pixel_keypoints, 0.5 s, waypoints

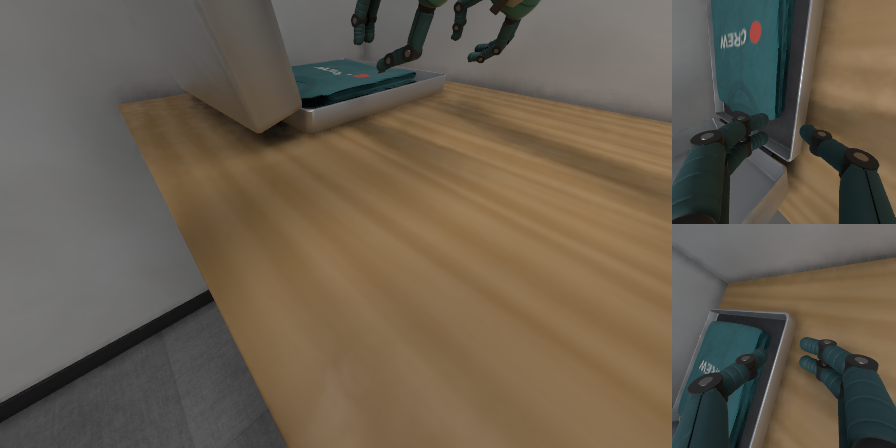R 263 -362 473, -8 1 100, 77 63 6, 34, tips 0 -26 145, 12 25 146, -12 25 147. L 60 -270 364, -39 23 89, 54 84 2, 34, tips 0 26 146, 12 -25 146, -12 -25 147. Base. Head 0 42. Camera 161, 0 -74 -67

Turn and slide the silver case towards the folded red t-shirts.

R637207690594260645611283645t500500500i500500500m500500500 L572191670533312623518276623t500500500i500500500m500500500 B500500500
